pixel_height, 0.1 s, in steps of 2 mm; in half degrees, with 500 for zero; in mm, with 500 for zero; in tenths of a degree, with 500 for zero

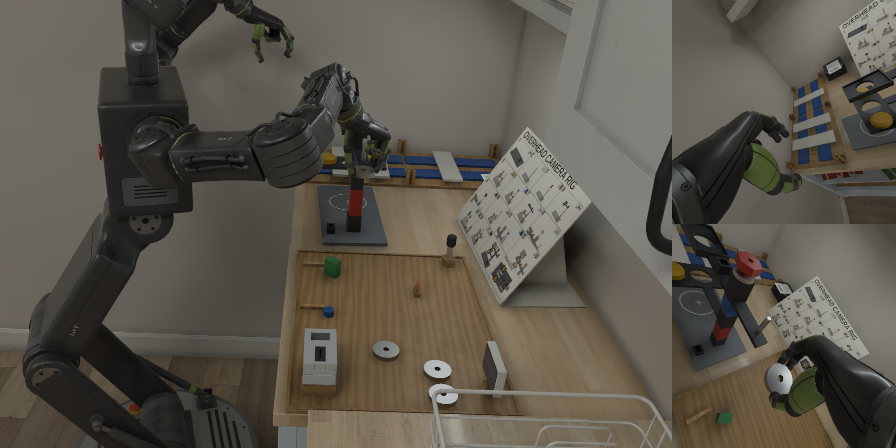R 88 530 1289, 2 100 -3, 82 0 58, 42, tips 15 19 124, 24 76 125, 6 75 125, -10 43 56, -22 42 51. L -146 420 1788, 16 99 7, -92 17 -35, 60, tips 15 -10 124, 24 -84 126, 6 -85 126, -10 -40 66, -21 -39 59. Base. Camera 1667, 3 46 89, 100 -5 0

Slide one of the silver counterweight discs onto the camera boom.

R364143587499502500485t502522495i498488497m500490497r500500500l500500500 L273054623500500500499t500500500i500500500m500499500r500500500l500500499
